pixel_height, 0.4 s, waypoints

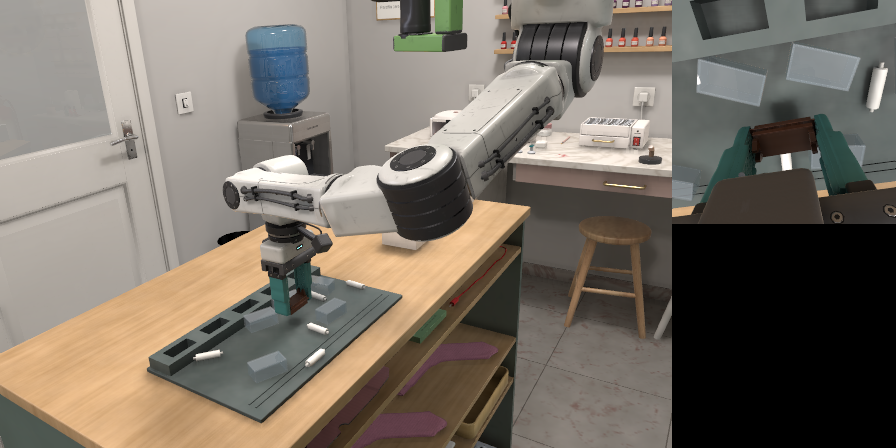R -106 477 903, 0 100 0, 54 0 84, 54. Base. Camera 531, -2 35 94, 100 6 0

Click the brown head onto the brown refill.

R317240136500500500490 B500500500
